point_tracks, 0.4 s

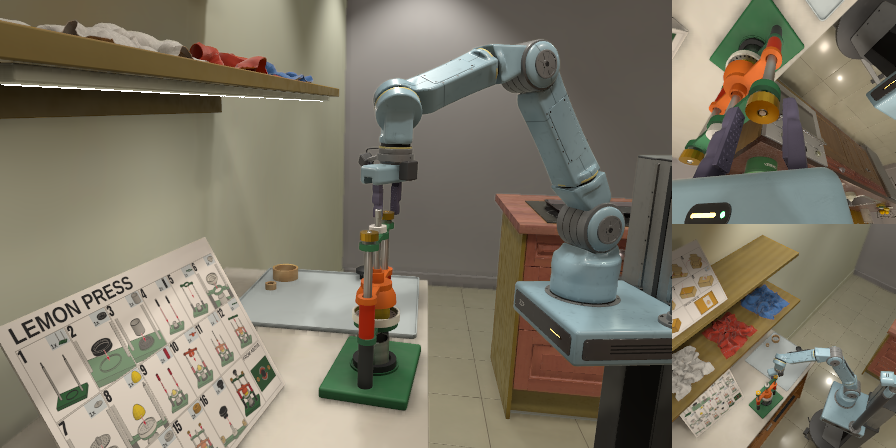R 111 -30 1029, -2 98 21, 69 -14 71, 41. Base. Camera 495, 1 -98 -22
0: (394.6, 144.9, 1.004)
1: (382.3, 209.2, 1.007)
2: (401.6, 205.5, 1.051)
base: (0.000, 0.000, 0.000)

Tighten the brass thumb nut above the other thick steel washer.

0: (393.4, 144.9, 1.005)
1: (382.8, 209.5, 1.006)
2: (399.0, 205.2, 1.054)
